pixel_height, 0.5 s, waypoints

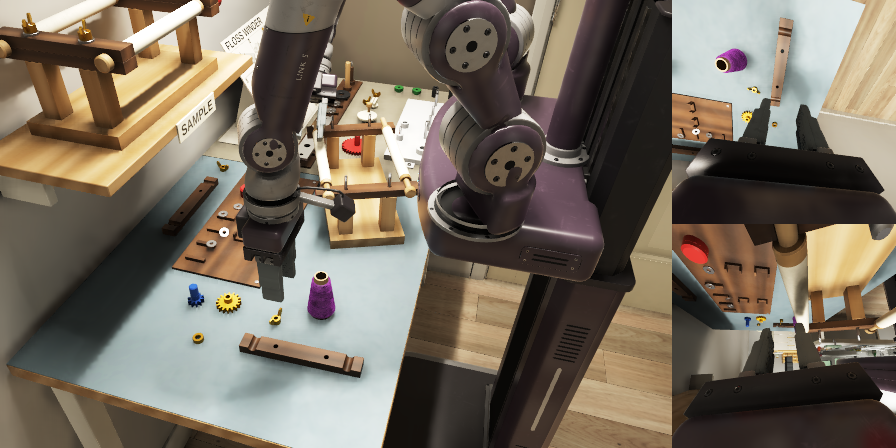R -48 538 965, -6 70 -71, 99 11 2, 32. L -72 523 527, 1 100 -1, -26 0 -96, 38. Base. Camera 700, 1 63 78, 100 -1 0

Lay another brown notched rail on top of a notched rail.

R267109186508538543500 L288328082497498525513 B500500500
